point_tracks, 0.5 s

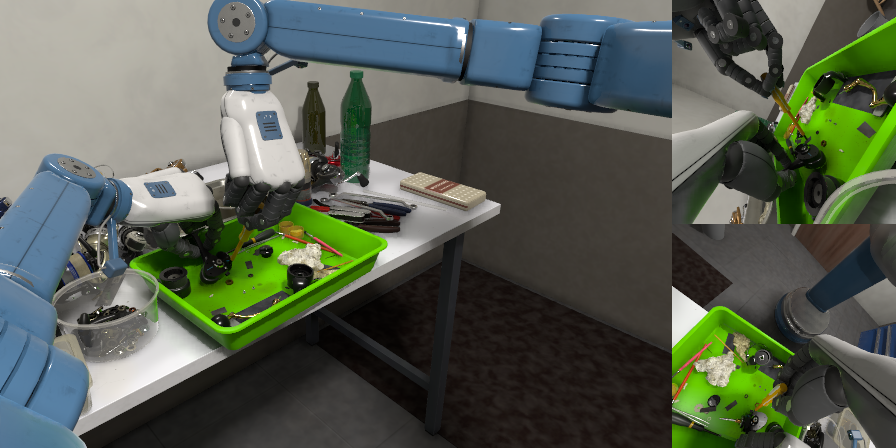R -131 -14 810, -38 68 63, 56 71 -43, 0, tips 21 52 177, 33 80 178, 8 65 173, -14 61 80, -31 59 72. L -240 38 917, 1 51 86, -81 50 -29, 0, tips 24 -53 176, 25 -80 177, 9 -64 89, -14 -61 79, -31 -59 73. Camera 492, 0 -90 -44
0: (274.6, 155.4, 0.734)
1: (248.0, 209.6, 0.814)
2: (254.2, 218.6, 0.805)
3: (0.021, 0.052, 0.177)
4: (0.033, 0.080, 0.178)
5: (0.008, 0.065, 0.173)
6: (-0.014, 0.061, 0.080)
7: (-0.031, 0.059, 0.072)
10: (181.0, 207.8, 0.814)
11: (193.9, 247.3, 0.914)
12: (204.0, 241.4, 0.920)
13: (0.024, -0.053, 0.176)
14: (0.025, -0.080, 0.177)
15: (0.009, -0.064, 0.089)
16: (-0.014, -0.061, 0.079)
17: (-0.031, -0.059, 0.073)

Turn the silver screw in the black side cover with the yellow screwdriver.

0: (274.5, 146.4, 0.751)
1: (253.1, 206.7, 0.826)
2: (247.0, 212.0, 0.809)
3: (0.026, 0.074, 0.169)
4: (0.029, 0.060, 0.170)
5: (0.008, 0.064, 0.172)
6: (-0.015, 0.060, 0.080)
10: (181.7, 211.7, 0.817)
11: (194.2, 250.9, 0.917)
12: (204.3, 245.1, 0.923)
13: (0.028, -0.076, 0.168)
14: (0.028, -0.054, 0.166)
15: (0.009, -0.065, 0.089)
16: (-0.015, -0.061, 0.079)
